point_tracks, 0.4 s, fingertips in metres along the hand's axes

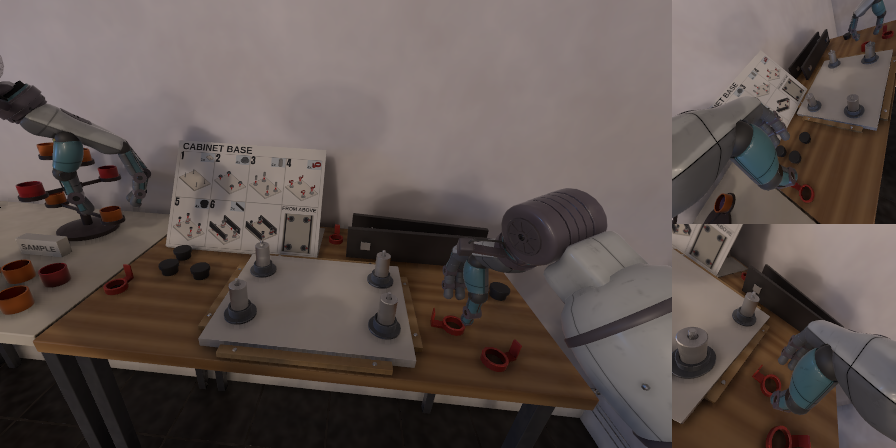R 241 152 577, -5 90 43, 4 -43 90, 51, tips 21 23 153, 33 93 155, 9 94 154. L -417 -45 554, -5 91 42, -70 27 -66, 52, tips 21 -22 154, 34 -94 155, 9 -94 154. Camera 436, 5 -90 -43
0: (476.1, 247.7, 0.525)
1: (466.7, 314.5, 0.545)
2: (454.2, 290.0, 0.609)
3 thumb: (0.021, 0.023, 0.153)
4 index: (0.033, 0.093, 0.155)
5 middle: (0.009, 0.094, 0.154)
10: (90.5, 131.5, 0.504)
11: (85.3, 202.9, 0.530)
12: (132.0, 194.5, 0.578)
13 thumb: (0.021, -0.022, 0.154)
14 index: (0.034, -0.094, 0.155)
15 middle: (0.009, -0.094, 0.154)

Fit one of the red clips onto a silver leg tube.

0: (470.4, 264.5, 0.541)
1: (461.1, 328.5, 0.561)
2: (450.3, 304.3, 0.623)
3 thumb: (0.021, 0.025, 0.153)
4 index: (0.033, 0.091, 0.154)
5 middle: (0.009, 0.092, 0.154)
10: (90.4, 131.5, 0.504)
11: (85.4, 202.9, 0.530)
12: (131.8, 194.5, 0.578)
